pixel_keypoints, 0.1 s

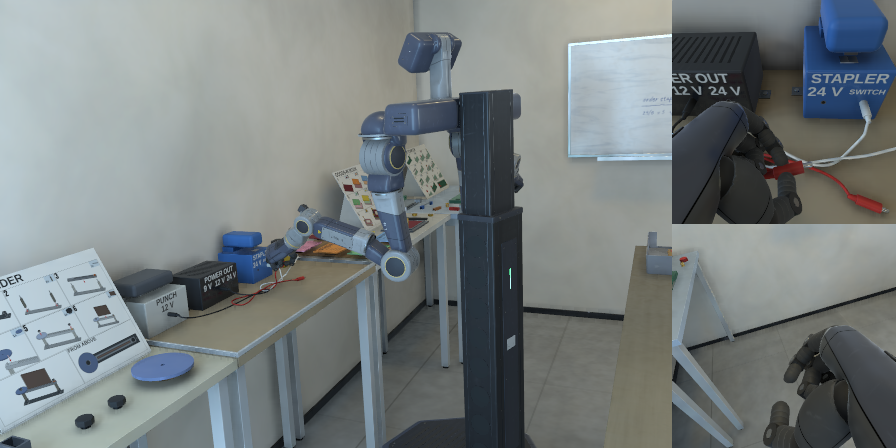R 660 -138 2579, -31 60 74, 85 -16 49, 10, tips 17 29 106, 18 65 108, 6 43 74, -10 40 66, -21 39 59. L -171 137 2069, 11 71 69, 99 -5 -11, 1, tips 18 -34 107, 19 -55 108, 6 -45 64, -10 -43 56, -22 -42 52. Base. Camera 610, -7 -98 -20

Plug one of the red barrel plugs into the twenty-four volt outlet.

R679417500t500500500i500500500m500500500r500500500l500500500 L436526493439565494436565492t500495498i501505497m500500500r500500500l500500500 B500500500
